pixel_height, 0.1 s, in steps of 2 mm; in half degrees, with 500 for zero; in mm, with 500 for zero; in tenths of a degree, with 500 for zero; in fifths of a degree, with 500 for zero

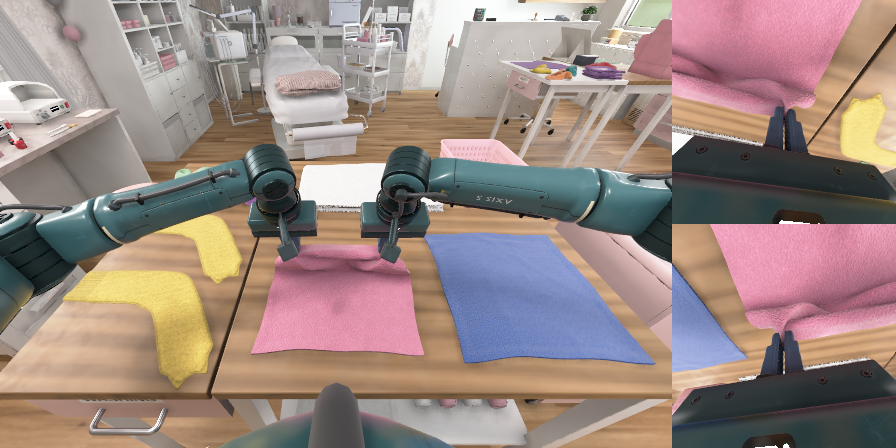R 100 386 387, 1 96 29, -100 1 1, 5. L -87 384 387, 2 96 28, -100 2 0, 5. Base. Head 0 40. Camera 1280, 0 64 77, 100 0 0

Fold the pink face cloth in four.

R386253449505500500495 L290253450505500500495 B500500500
